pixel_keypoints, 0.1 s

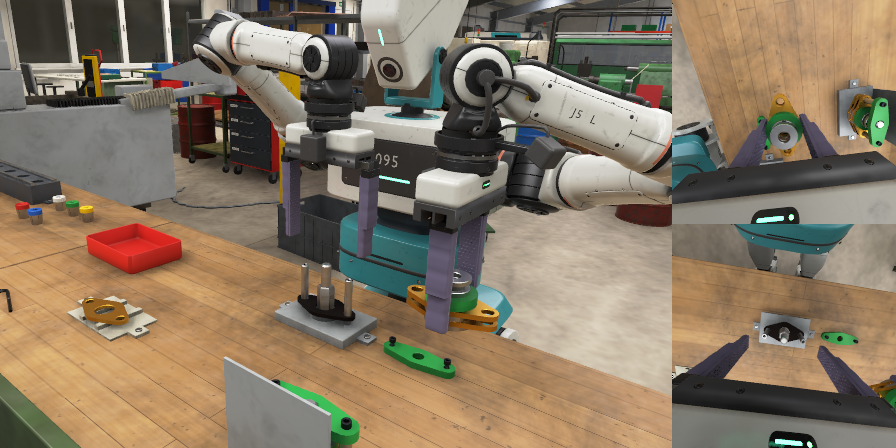R -14 20 797, -2 95 32, 79 21 -58, 128. L 132 98 604, -2 95 32, -62 23 -75, 58. Base. Camera 418, 2 -95 -32

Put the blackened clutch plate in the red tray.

R491418507 L623472500599638506626607493
